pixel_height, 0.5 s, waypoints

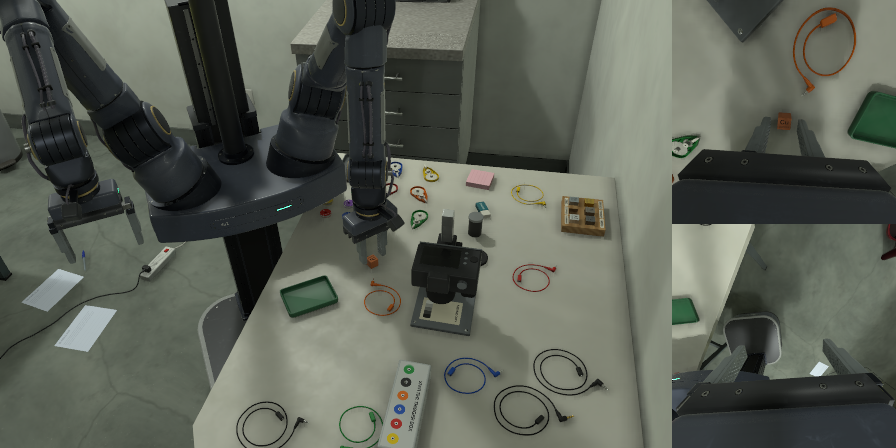R -476 673 795, 0 100 0, -94 0 -34, 110. L 7 888 964, 0 100 0, -87 0 -50, 38. Base. Camera 923, -5 64 77, 100 8 0

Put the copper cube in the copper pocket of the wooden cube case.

R104245250500500500500 L371256025499499499500 B500500500
